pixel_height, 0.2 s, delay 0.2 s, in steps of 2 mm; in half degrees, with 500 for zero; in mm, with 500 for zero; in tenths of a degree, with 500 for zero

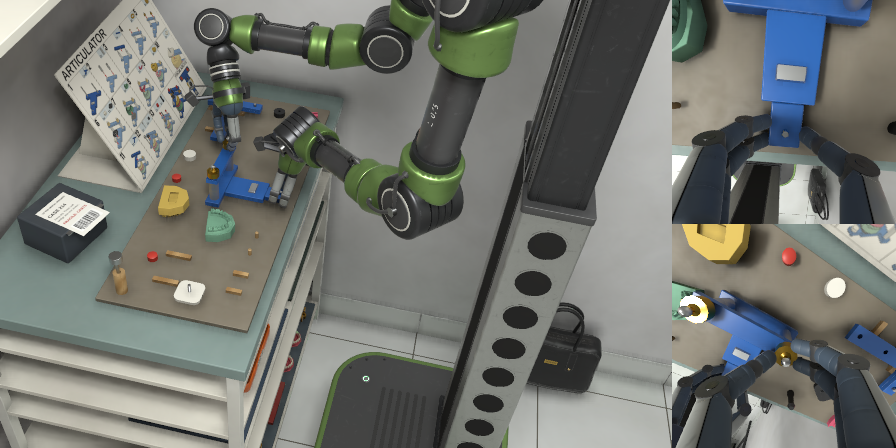R -153 983 1295, 0 100 -1, -40 0 92, 16, tips 0 -17 144, 12 16 145, -12 16 146. L -35 1058 1219, -20 98 4, 20 1 98, 28, tips 0 24 145, 12 -21 146, -12 -21 147. Base. Camera 1947, 5 68 73, 100 -8 0

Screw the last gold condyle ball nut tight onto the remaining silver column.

R227139482501569500485t500507498i500494498m500494498 L281193444500500500485t500476491i500521492m500521493 B500500500
